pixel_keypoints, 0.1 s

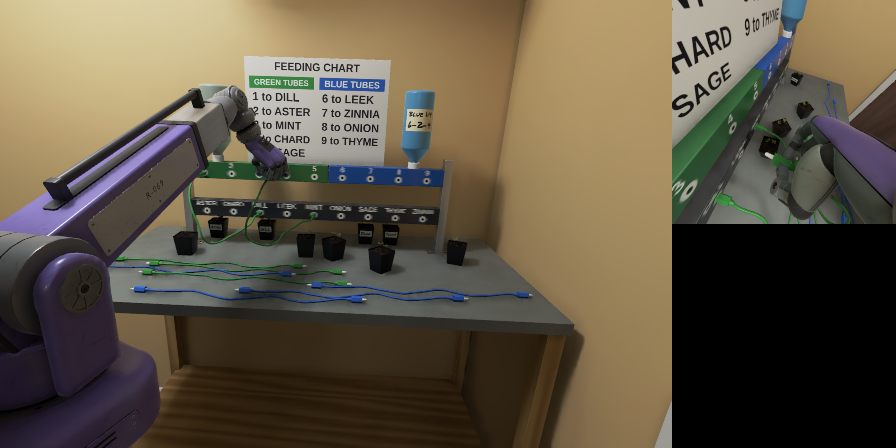R -184 -122 990, -18 75 63, 96 28 -6, 0, tips 18 36 105, 19 57 103, 7 31 72, -7 29 68, -17 29 62. Base. Camera 402, 3 -96 -28

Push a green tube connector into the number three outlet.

R426377528416431521426435524t502519485i504483487m500500501r500500498l501501502 B500500500
